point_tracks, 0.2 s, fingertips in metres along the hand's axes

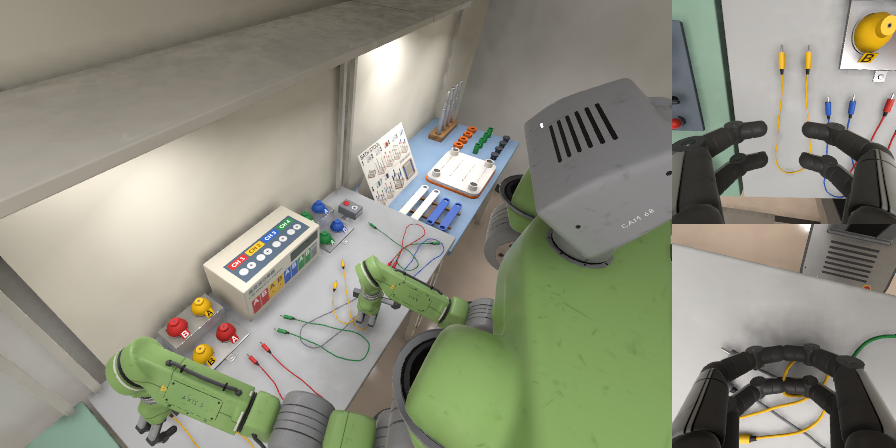R 107 294 1105, 4 65 76, -35 72 -60, 0, tips 18 -5 131, 18 4 131, -18 5 129, -18 -5 129. L -353 431 770, -3 73 68, 58 -54 61, 33, tips 18 25 131, 18 -24 130, -18 -24 130, -18 24 130. Base. Camera 977, 3 -73 -68
0: (369.5, 296.0, 1.014)
1: (369.2, 311.4, 1.111)
2: (367.4, 316.9, 1.099)
3 thumb: (0.018, -0.005, 0.131)
4 index: (0.018, 0.004, 0.131)
5 middle: (-0.018, 0.005, 0.129)
6 ring: (-0.018, -0.005, 0.129)
10: (161.1, 393.9, 0.688)
11: (187.8, 404.7, 0.786)
12: (167.6, 425.6, 0.754)
13 thumb: (0.018, 0.025, 0.131)
14 index: (0.018, -0.024, 0.130)
15 middle: (-0.018, -0.024, 0.130)
16 ring: (-0.018, 0.024, 0.130)
base: (0.000, 0.000, 0.000)

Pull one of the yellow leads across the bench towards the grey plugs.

0: (369.3, 297.8, 1.021)
1: (368.9, 313.0, 1.118)
2: (367.1, 318.5, 1.106)
3 thumb: (0.018, 0.015, 0.113)
4 index: (0.018, -0.026, 0.103)
5 middle: (-0.018, -0.023, 0.107)
6 ring: (-0.018, 0.022, 0.105)
10: (162.5, 395.6, 0.694)
11: (188.8, 406.1, 0.792)
12: (168.8, 426.8, 0.760)
14 index: (0.018, -0.025, 0.131)
15 middle: (-0.018, -0.025, 0.131)
16 ring: (-0.018, 0.025, 0.131)
